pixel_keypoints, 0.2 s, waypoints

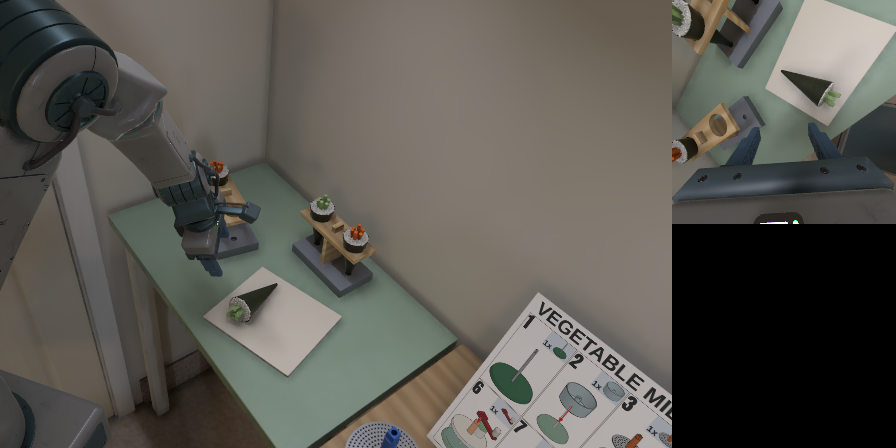R -210 49 969, 5 51 86, -5 86 -51, 68. Base. Camera 820, 13 -74 -66

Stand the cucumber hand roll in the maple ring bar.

R368519489380543488389605485
